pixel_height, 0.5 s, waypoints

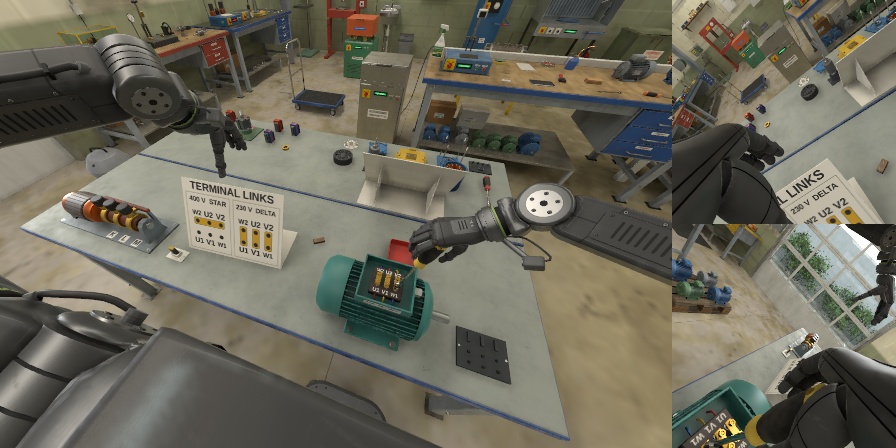R 198 409 254, -20 98 6, -98 -20 8, 50, tips 13 8 104, 18 71 105, 4 70 105, -10 71 102, -23 73 92. L -220 274 412, 0 100 0, -12 0 -99, 81, tips 13 10 103, 18 -89 104, 3 -90 105, -11 -90 102, -24 -88 86. Base. Camera 802, 0 77 64, 100 0 0

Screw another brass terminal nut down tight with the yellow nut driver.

R427255391500500500493t500505500i500495500m500496500r500496500l500496500 L232158528 B500500500
